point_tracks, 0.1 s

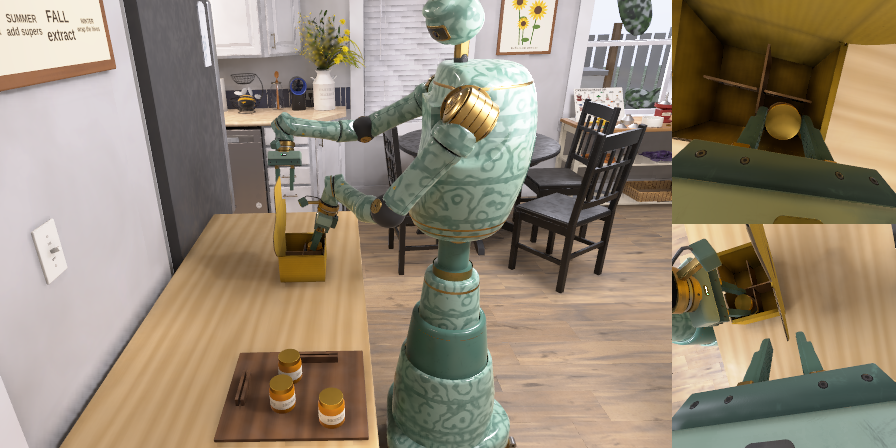R -174 -126 1590, 0 100 2, -100 0 4, 34. L -72 63 1543, -34 86 39, 1 -41 91, 46. Base. Camera 1597, -3 -92 -39
0: (283.9, 150.9, 1.588)
1: (291.9, 186.0, 1.589)
2: (276.3, 186.1, 1.591)
10: (325.3, 210.5, 1.497)
11: (313.8, 237.5, 1.573)
12: (312.7, 246.4, 1.513)
base: (0.000, 0.000, 0.000)

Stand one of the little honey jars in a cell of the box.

0: (283.9, 150.8, 1.588)
1: (292.0, 185.9, 1.589)
2: (276.4, 186.0, 1.591)
10: (325.5, 213.0, 1.500)
11: (314.0, 240.6, 1.571)
12: (313.1, 247.9, 1.521)
